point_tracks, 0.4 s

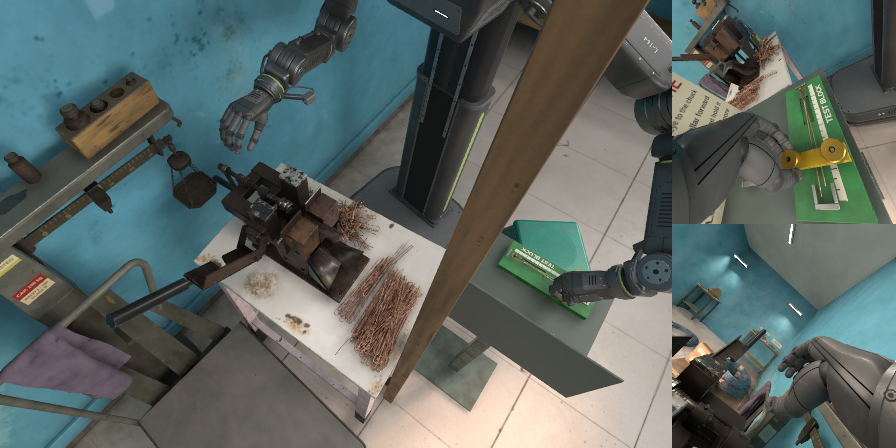R -190 -159 835, -33 87 37, -40 22 -89, 35, tips 12 15 105, 18 63 106, 3 63 105, -10 64 102, -23 65 92. L 501 151 879, 12 52 85, 96 16 -23, 22, tips 14 -20 104, 20 -55 105, 5 -54 104, -9 -36 47, -18 -36 42. Base. Camera 925, -2 -50 -87
0: (258.1, 87.8, 0.791)
1: (250.6, 145.0, 0.860)
2: (234.4, 146.4, 0.811)
3: (0.012, 0.015, 0.105)
4: (0.018, 0.063, 0.106)
5: (0.003, 0.063, 0.105)
6: (-0.010, 0.064, 0.102)
7: (-0.023, 0.065, 0.092)
10: (589.6, 269.5, 0.777)
11: (577.4, 294.8, 0.874)
12: (556.1, 291.0, 0.884)
13: (0.014, -0.020, 0.104)
14: (0.020, -0.055, 0.105)
15: (0.005, -0.054, 0.104)
16: (-0.009, -0.036, 0.047)
17: (-0.018, -0.036, 0.042)
base: (0.000, 0.000, 0.000)

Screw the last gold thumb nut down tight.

0: (258.7, 87.0, 0.791)
1: (251.1, 144.3, 0.860)
2: (234.8, 145.6, 0.810)
3: (0.012, 0.015, 0.104)
4: (0.018, 0.064, 0.105)
6: (-0.010, 0.063, 0.102)
10: (593.9, 274.9, 0.770)
11: (574.9, 284.4, 0.884)
12: (559.9, 300.9, 0.872)
13: (0.013, -0.016, 0.104)
14: (0.020, -0.060, 0.105)
15: (0.005, -0.062, 0.105)
16: (-0.009, -0.035, 0.050)
17: (-0.018, -0.035, 0.044)
